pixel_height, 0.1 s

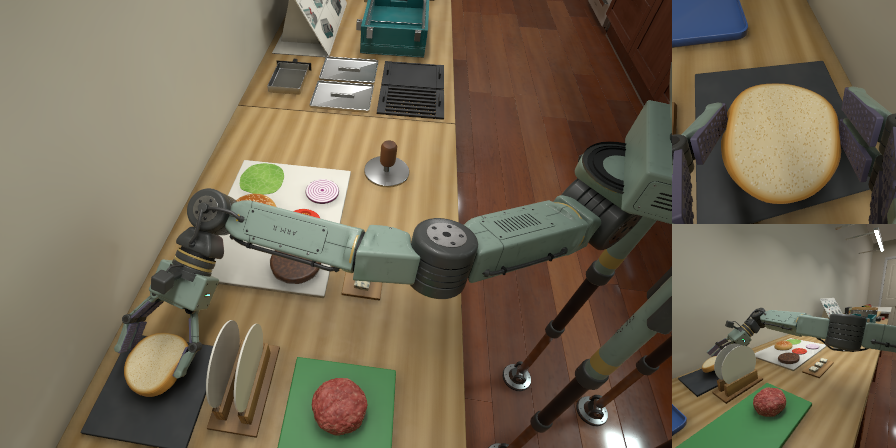R -292 659 306, -38 56 -74, -91 -10 39, 88. Base. Camera 729, -1 75 66, 100 1 0

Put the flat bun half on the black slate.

R146371062499499501499
